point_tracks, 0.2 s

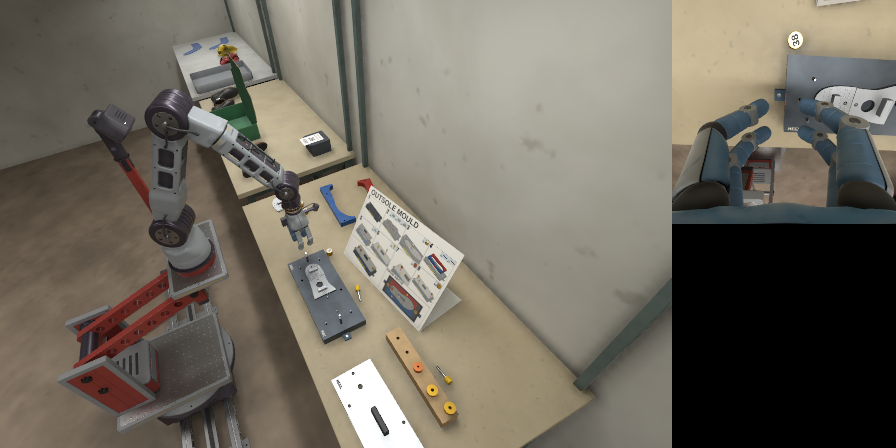R -126 59 1279, 12 72 69, 48 56 -67, 32, tips 18 -24 147, 18 24 146, -18 24 147, -18 -24 147. Base. Camera 1035, -11 -71 -69
0: (294.5, 215.3, 1.196)
1: (298.0, 234.9, 1.296)
2: (303.9, 243.3, 1.261)
3: (0.018, -0.024, 0.147)
4: (0.018, 0.024, 0.146)
5: (-0.018, 0.024, 0.147)
6: (-0.018, -0.024, 0.147)
base: (0.000, 0.000, 0.000)

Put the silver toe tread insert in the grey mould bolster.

0: (289.0, 203.9, 1.244)
1: (292.8, 223.5, 1.344)
2: (298.5, 231.2, 1.310)
